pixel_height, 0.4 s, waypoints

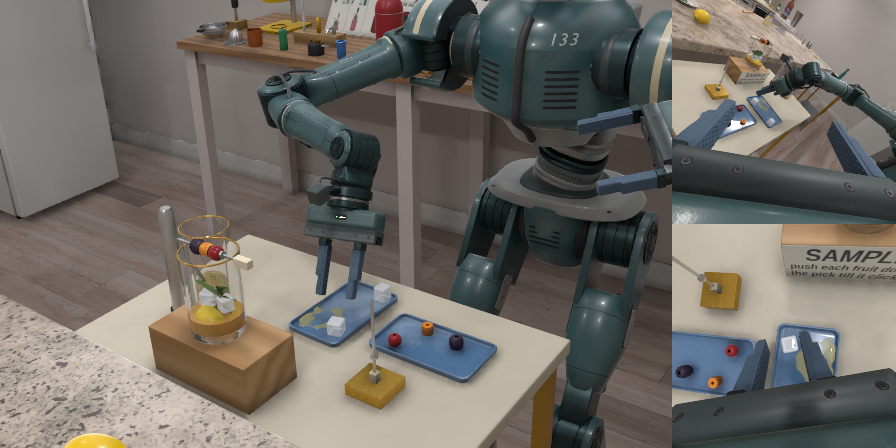R -34 614 1039, -18 86 -47, -94 -1 35, 37. L 331 416 1026, -98 20 9, 1 -37 93, 110. Base. Camera 695, -2 44 90, 100 6 0

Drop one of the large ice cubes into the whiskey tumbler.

R335302056500500500500 L595154279 B500500500
